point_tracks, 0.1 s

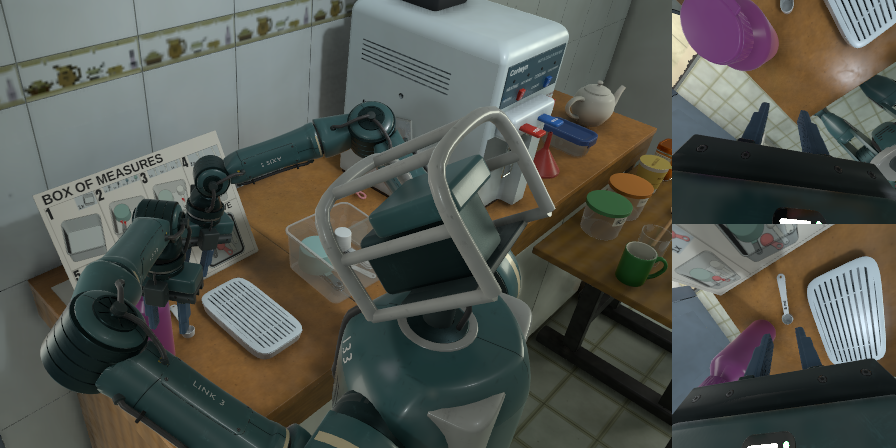R -279 91 1215, -26 85 45, 80 -7 60, 32. L -278 165 1041, -8 81 58, 99 15 -7, 40. Base. Camera 956, 6 -80 -59
0: (202.2, 217.2, 1.161)
1: (179.2, 271.5, 1.200)
2: (204.3, 268.4, 1.231)
10: (162.5, 266.1, 0.971)
11: (185.6, 324.7, 1.038)
12: (150.5, 318.9, 1.043)
base: (0.000, 0.000, 0.000)

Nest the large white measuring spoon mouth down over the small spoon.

0: (181.6, 226.0, 1.179)
1: (167.4, 278.5, 1.231)
2: (192.8, 272.7, 1.257)
10: (162.4, 266.2, 0.971)
11: (185.6, 324.8, 1.038)
12: (150.5, 318.9, 1.043)
